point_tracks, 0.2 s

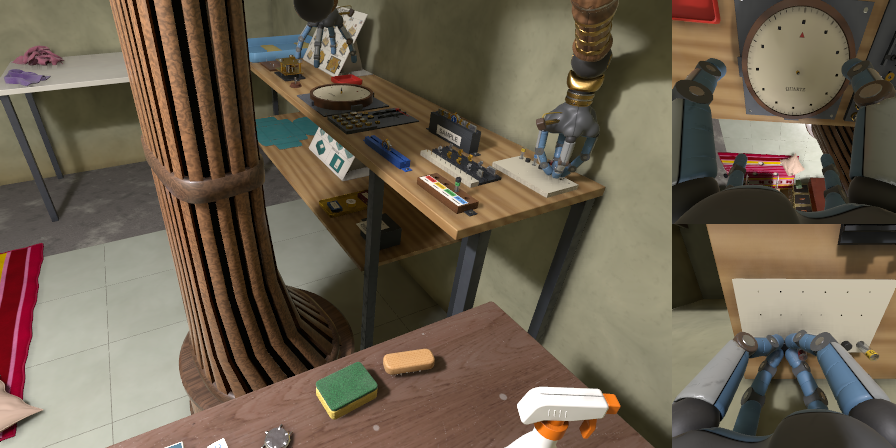R 588 -145 1159, 0 83 55, 34 -52 78, 11, tips 0 -14 179, 16 0 179, 0 16 179, -15 0 179. L -39 -633 1646, 0 84 55, 96 15 -22, 195, tips 0 110 179, 110 0 179, 0 -110 179, -110 0 179. Base. Camera 1447, 0 -84 -55
0: (569.4, 125.4, 1.093)
1: (556.3, 171.0, 1.147)
2: (555.6, 166.2, 1.171)
3: (0.000, -0.014, 0.179)
4: (0.016, 0.000, 0.179)
5: (0.000, 0.016, 0.179)
6: (-0.015, 0.000, 0.179)
10: (324.4, 20.9, 1.580)
11: (352.4, 57.4, 1.622)
12: (297.8, 53.7, 1.670)
13: (0.000, 0.110, 0.179)
14: (0.110, 0.000, 0.179)
15: (0.000, -0.110, 0.179)
16: (-0.110, 0.000, 0.179)
base: (0.000, 0.000, 0.000)

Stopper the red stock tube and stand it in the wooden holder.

0: (569.3, 125.7, 1.094)
1: (556.2, 171.1, 1.149)
2: (555.6, 166.6, 1.171)
5: (0.000, 0.014, 0.178)
6: (-0.014, 0.000, 0.178)
